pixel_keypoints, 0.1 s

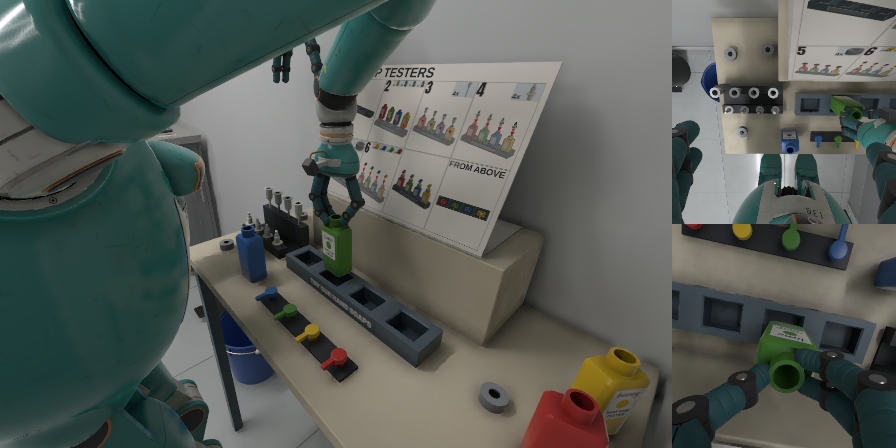R 1 -13 610, 1 90 44, -82 -25 51, 17, tips 0 -18 145, 12 17 147, -12 16 146. L -79 -308 645, 0 90 44, 62 35 -71, 126, tips 0 75 145, 12 -74 147, -12 -74 147. Base. Camera 427, 0 -90 -44

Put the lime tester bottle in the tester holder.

R500399496504493501495488488t500512496i500490497m500491497 L458175500
